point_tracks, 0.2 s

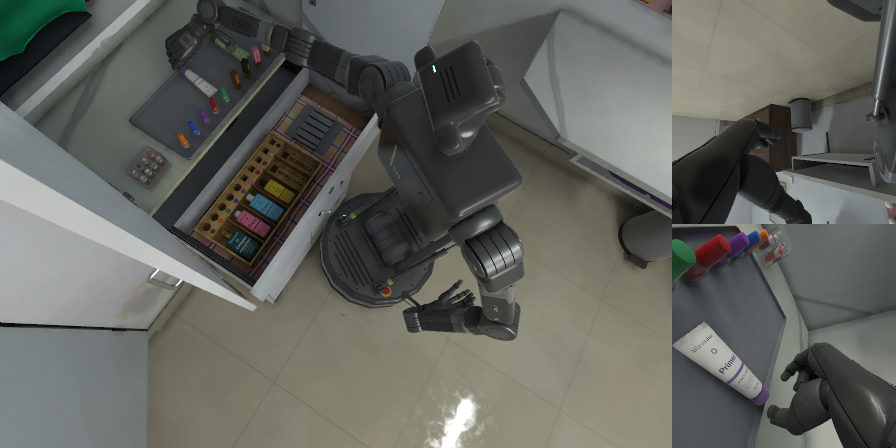R -514 -535 1215, -50 5 86, -58 71 -39, 23, tips 15 21 125, 15 73 125, 6 44 74, -10 40 66, -22 39 60. L 453 227 1295, 73 -67 -9, -51 -45 -73, 96, tips 15 12 123, 21 -106 124, 4 -106 125, -13 -107 122, -28 -104 102. Base. Camera 1815, 7 -29 -95
0: (185.8, 44.7, 1.111)
1: (185.0, 58.3, 1.223)
2: (175.4, 65.3, 1.207)
3: (0.015, 0.021, 0.125)
4: (0.015, 0.073, 0.125)
5: (0.006, 0.044, 0.074)
6: (-0.010, 0.040, 0.066)
7: (-0.022, 0.039, 0.060)
10: (437.3, 309.2, 1.306)
11: (458.7, 281.6, 1.252)
12: (467.0, 292.2, 1.337)
13: (0.015, 0.012, 0.123)
14: (0.021, -0.106, 0.124)
15: (0.004, -0.106, 0.125)
16: (-0.013, -0.107, 0.122)
17: (-0.028, -0.104, 0.102)
base: (0.000, 0.000, 0.000)

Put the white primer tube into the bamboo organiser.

0: (185.4, 44.4, 1.114)
1: (184.6, 57.4, 1.225)
2: (175.0, 64.4, 1.209)
5: (0.006, 0.044, 0.075)
6: (-0.010, 0.041, 0.066)
7: (-0.021, 0.039, 0.060)
10: (437.3, 309.3, 1.306)
11: (458.8, 281.8, 1.252)
12: (467.0, 292.3, 1.338)
base: (0.000, 0.000, 0.001)
